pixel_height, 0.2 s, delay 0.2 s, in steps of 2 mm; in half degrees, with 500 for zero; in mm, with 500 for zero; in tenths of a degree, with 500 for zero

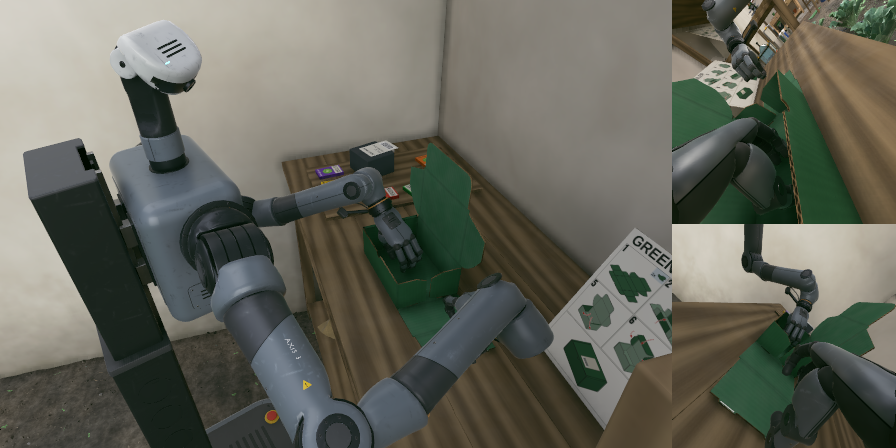R 219 734 650, 2 96 29, -31 -27 91, 33, tips 17 13 110, 27 80 112, 6 44 75, -13 40 67. L 116 773 928, 19 98 7, -51 4 86, 39, tips 17 -19 123, 26 -75 125, 6 -74 124, -15 -75 121. Base. Camera 1613, -4 57 82, 100 6 0

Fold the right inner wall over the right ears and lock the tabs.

R463347412485502496500t501500500i500500500m500500500r500500500 L398262416498500500485t504492499i500500500m500501500r500500500 B500500500
